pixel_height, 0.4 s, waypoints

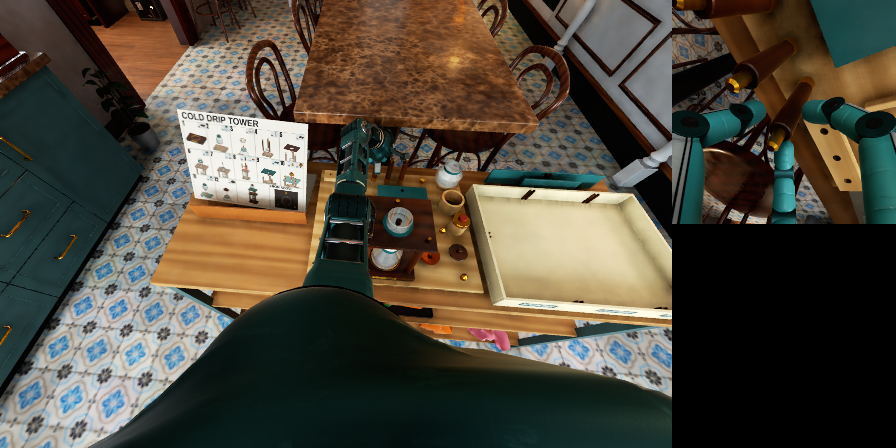R 144 629 638, 13 94 31, -87 26 -41, 36, tips 0 -26 153, 23 13 152, -23 13 152. Base. Head -11 59. Camera 736, 0 85 52, 100 0 0

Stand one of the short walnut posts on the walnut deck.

R376163098500500500497t500503500i498499500m502499500 B500500500
